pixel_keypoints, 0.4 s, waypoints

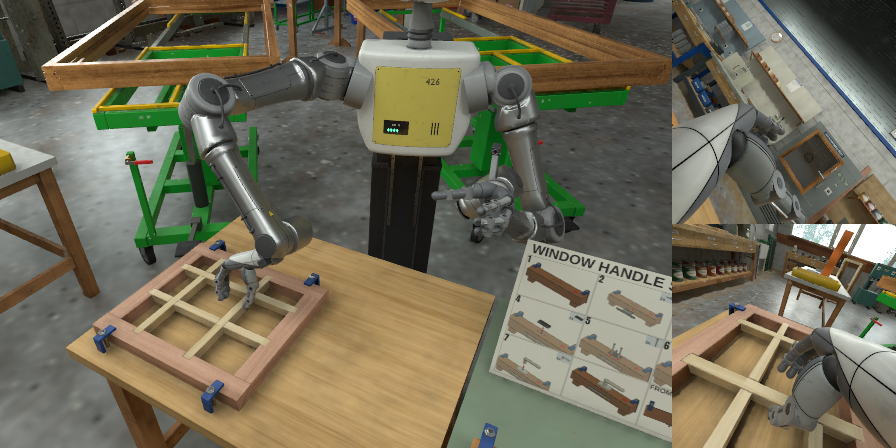R -243 180 1079, -21 92 32, -88 -32 35, 48, tips 13 19 134, 25 83 135, 7 83 136, -11 94 132. L 220 -37 804, -91 9 -41, -41 -39 83, 104, tips 9 10 133, 25 -112 135, 6 -113 135, -11 -113 131. Base. Camera 821, 0 -83 -56

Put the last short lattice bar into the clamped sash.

R407480491413559491388541493t500500500i500500500m500500500r500496500 L672461500 B500500500
